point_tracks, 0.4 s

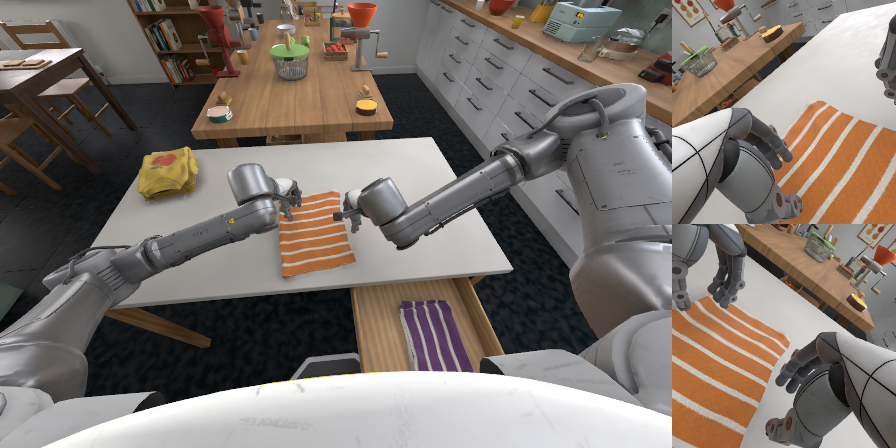R 46 -7 670, -5 61 79, -16 -79 59, 40, tips 14 23 134, 25 79 136, 7 79 135, -11 80 132. L -133 -44 699, 7 60 79, -17 79 -59, 40, tips 14 -23 134, 25 -79 135, 6 -79 136, -12 -80 132. Base. Camera 1413, 0 -60 -80
0: (355.4, 192.0, 0.575)
1: (352.5, 228.7, 0.653)
2: (348.4, 213.1, 0.688)
3: (0.014, 0.023, 0.134)
4: (0.025, 0.079, 0.136)
5: (0.007, 0.079, 0.135)
6: (-0.011, 0.080, 0.132)
10: (282.6, 179.8, 0.604)
11: (289.7, 216.4, 0.682)
12: (295.2, 201.9, 0.717)
13: (0.014, -0.023, 0.134)
14: (0.025, -0.079, 0.135)
15: (0.006, -0.079, 0.136)
16: (-0.012, -0.080, 0.132)
base: (0.000, 0.000, 0.000)

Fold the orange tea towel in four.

0: (339.5, 187.3, 0.610)
1: (338.9, 222.7, 0.688)
2: (333.2, 208.5, 0.721)
6: (-0.011, 0.080, 0.131)
10: (276.5, 191.4, 0.602)
11: (286.8, 226.2, 0.681)
12: (288.6, 211.0, 0.717)
14: (0.025, -0.078, 0.135)
15: (0.006, -0.078, 0.136)
16: (-0.012, -0.079, 0.132)
